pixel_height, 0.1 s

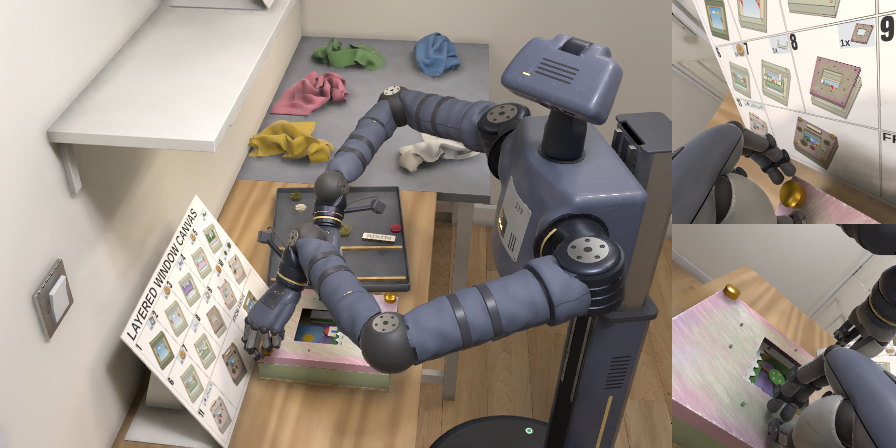R -35 1079 1249, -5 96 -26, -14 -26 -95, 2, tips 15 39 124, 24 56 125, 6 56 126, -10 40 66, -21 39 60. L -151 1080 1104, 0 100 0, 69 0 72, 32, tips 15 -23 124, 23 -70 125, 7 -70 126, -10 -41 66, -21 -39 59. Base. Camera 1165, -1 59 81, 100 2 0

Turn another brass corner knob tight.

R328298071501500499523t500478504i500500500m500500500r500500500l500500500 L265344083500500500492t500496500i500504500m500505500r500500500l500500500 B500500500
